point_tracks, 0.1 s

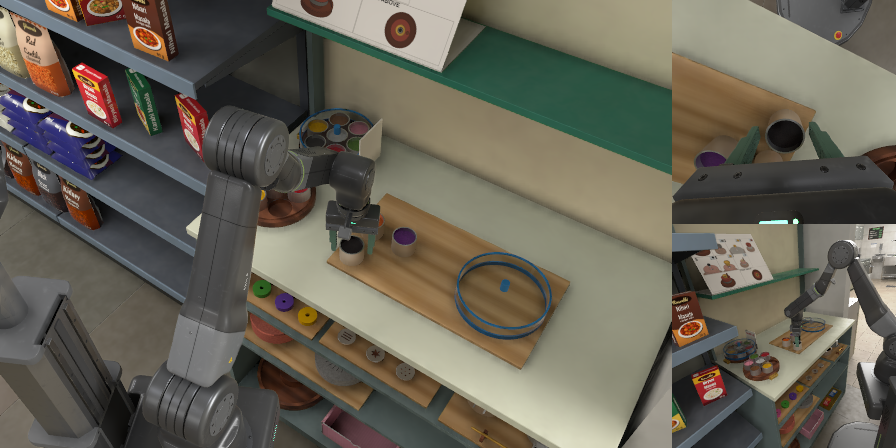R 36 49 1469, 0 65 76, -99 -10 8, 70. Base. Camera 1200, 0 -66 -75
0: (352.2, 208.9, 1.378)
1: (371.2, 247.1, 1.465)
2: (331.2, 243.1, 1.473)
base: (0.000, 0.000, 0.000)

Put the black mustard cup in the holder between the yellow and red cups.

0: (351.8, 212.0, 1.386)
1: (370.8, 249.8, 1.473)
2: (330.9, 245.8, 1.480)
